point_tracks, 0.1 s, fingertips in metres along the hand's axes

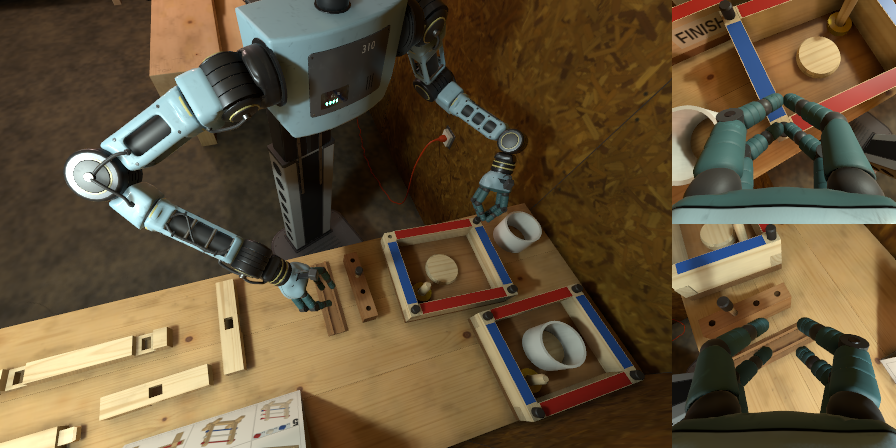R -31 178 772, 66 48 58, -18 85 -49, 28, tips 18 -23 130, 19 21 130, -19 22 130, -19 -22 130. L 449 -26 928, -20 92 33, -97 -24 7, 0, tips 19 6 131, 19 -8 131, -19 -8 130, -19 7 130. Base. Camera 906, 4 -50 -86
0: (287.0, 275.8, 0.702)
1: (324.7, 284.6, 0.784)
2: (320.9, 303.0, 0.760)
3 thumb: (0.018, -0.023, 0.130)
4 index: (0.019, 0.021, 0.130)
5 middle: (-0.019, 0.022, 0.130)
6 ring: (-0.019, -0.022, 0.130)
10: (498.1, 175.8, 0.888)
11: (479.9, 213.6, 0.929)
12: (486.5, 215.1, 0.927)
13 thumb: (0.019, 0.006, 0.131)
14 index: (0.019, -0.008, 0.131)
15 middle: (-0.019, -0.008, 0.130)
16 ring: (-0.019, 0.007, 0.130)
base: (0.000, 0.000, 0.000)

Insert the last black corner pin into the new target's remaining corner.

0: (305.3, 268.3, 0.714)
1: (338.7, 272.9, 0.804)
2: (338.6, 289.8, 0.782)
3 thumb: (0.018, -0.024, 0.131)
4 index: (0.019, 0.024, 0.131)
5 middle: (-0.019, 0.024, 0.131)
6 ring: (-0.019, -0.024, 0.131)
10: (500.8, 172.3, 0.874)
11: (476.2, 209.4, 0.916)
12: (494.9, 213.7, 0.912)
13 thumb: (0.019, 0.027, 0.131)
14 index: (0.019, -0.029, 0.131)
15 middle: (-0.019, -0.029, 0.131)
16 ring: (-0.019, 0.029, 0.131)
